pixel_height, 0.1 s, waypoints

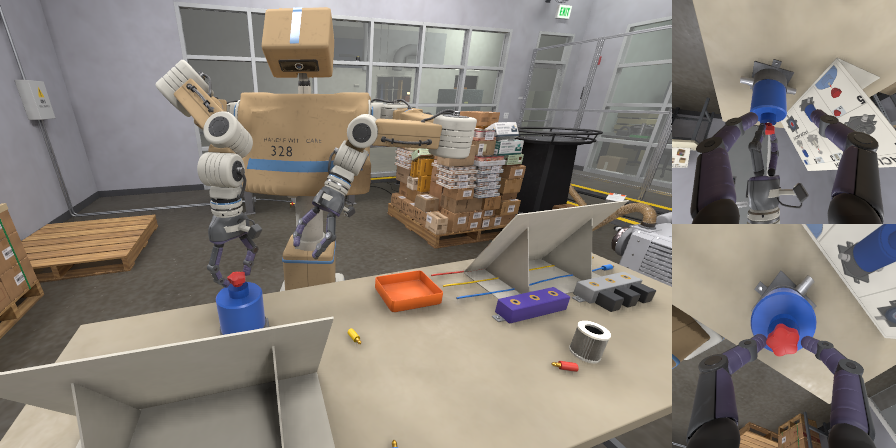R -222 358 582, -1 100 0, -56 0 -83, 40, tips 0 -28 146, 0 28 146. L -69 319 648, -44 82 -36, 63 0 -77, 62, tips 0 40 146, 0 -39 147. Base. Camera 540, 0 37 93, 100 0 0

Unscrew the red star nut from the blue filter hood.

R235275180500500500510t500495500i500505500 L306246220500500500501i500500500 B500500500
